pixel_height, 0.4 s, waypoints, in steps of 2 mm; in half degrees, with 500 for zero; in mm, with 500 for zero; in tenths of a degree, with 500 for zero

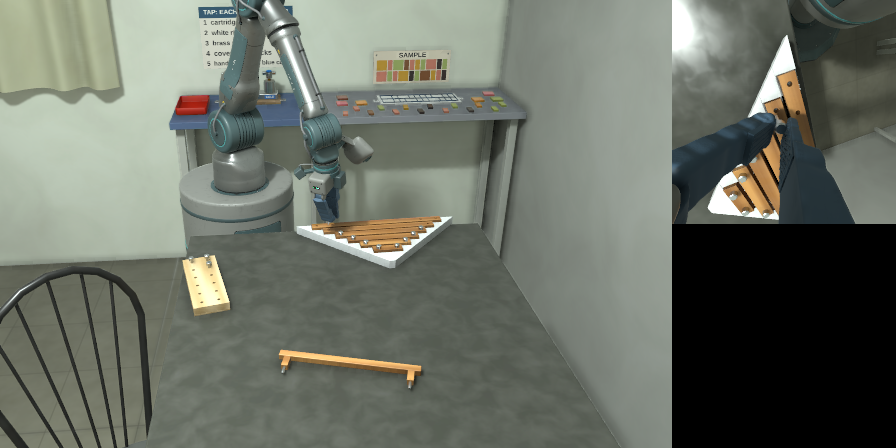R -9 759 1503, 9 98 18, 44 -20 88, 11. Base. Camera 1584, 0 46 89, 100 0 0

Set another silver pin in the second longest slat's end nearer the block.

R331215409502500500489 B500500500
